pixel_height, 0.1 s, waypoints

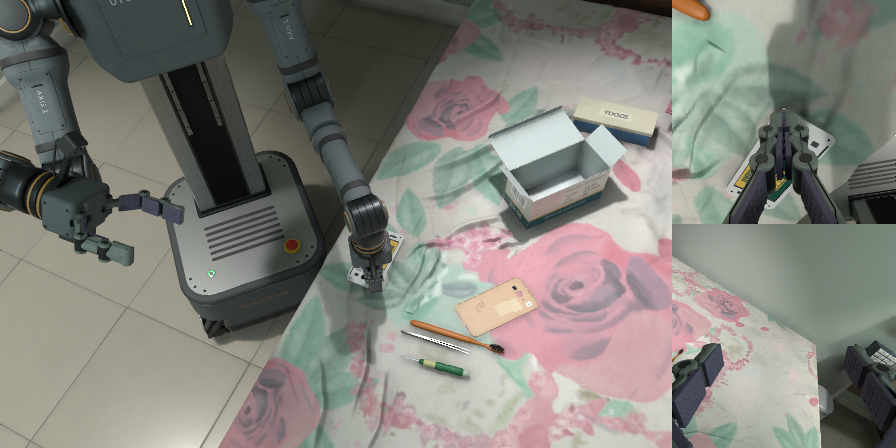R -291 644 449, 92 13 -36, -25 -50 -83, 106. L -46 1168 670, 0 100 0, -99 0 -12, 0. Camera 1204, -9 82 57, 99 11 0

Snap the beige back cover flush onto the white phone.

R158235560501500501500 L373282027500500500501
